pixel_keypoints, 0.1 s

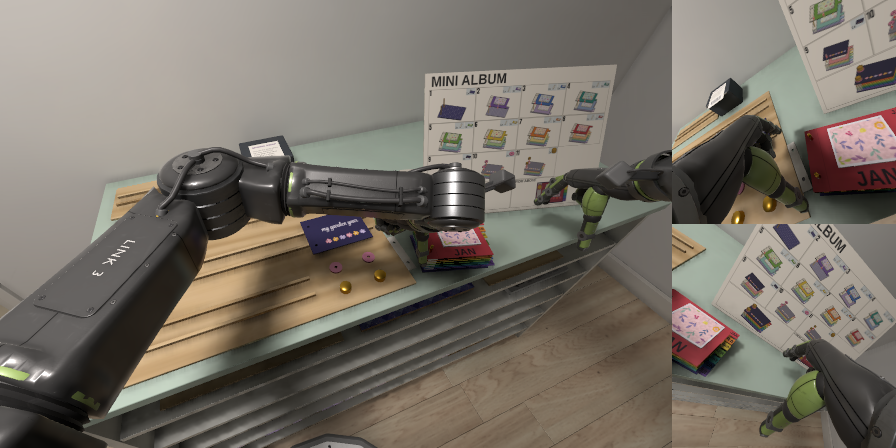R 413 -8 536, 1 70 72, -9 -71 69, 96, tips 15 -12 123, 23 104 125, 6 106 126, -10 40 66, -22 39 59. L 133 26 564, 10 66 75, 39 66 -64, 72, tips 15 12 123, 16 -106 124, 6 -43 74, -10 -40 66, -21 -39 60. Base. Head 6 46. Camera 1276, 0 -70 -72

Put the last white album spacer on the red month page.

R765410500t500500501i500502500m500500500r500500500l500500500 L573450500581544500555495500t500500500i500500500m500500500r500500500l500500500 B500500500
